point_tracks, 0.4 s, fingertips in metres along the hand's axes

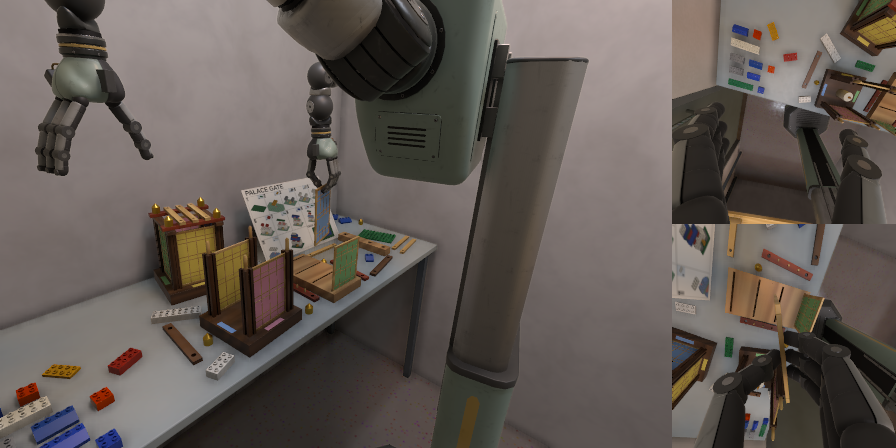R -37 -115 1059, 4 95 31, 94 7 -33, 0, tips 0 -11 145, 23 7 146, 0 7 146, -23 7 146. L -383 -111 568, -5 94 35, 46 -29 84, 126, tips 0 76 145, 23 -74 147, 0 -74 147, -23 -74 147. Base. Camera 604, 4 -94 -34
0: (320.9, 145.7, 1.022)
1: (319.9, 185.5, 1.063)
2: (326.0, 185.7, 1.056)
3 thumb: (0.000, -0.011, 0.145)
4 index: (0.023, 0.007, 0.146)
5 middle: (0.000, 0.007, 0.146)
6 ring: (-0.023, 0.007, 0.146)
10: (87.8, 76.3, 0.526)
11: (143.7, 150.3, 0.629)
12: (51.6, 161.7, 0.507)
13 thumb: (0.000, 0.076, 0.145)
14 index: (0.023, -0.074, 0.147)
15 middle: (0.000, -0.074, 0.147)
16 ring: (-0.023, -0.074, 0.147)
base: (0.000, 0.000, 0.000)

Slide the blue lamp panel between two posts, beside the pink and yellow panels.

0: (310.6, 121.5, 0.964)
1: (310.4, 164.5, 1.005)
2: (317.2, 164.2, 1.003)
3 thumb: (0.000, 0.000, 0.139)
4 index: (0.023, 0.000, 0.144)
5 middle: (0.000, 0.001, 0.143)
6 ring: (-0.023, 0.000, 0.143)
10: (87.3, 76.1, 0.525)
11: (143.4, 150.2, 0.629)
12: (51.1, 161.6, 0.506)
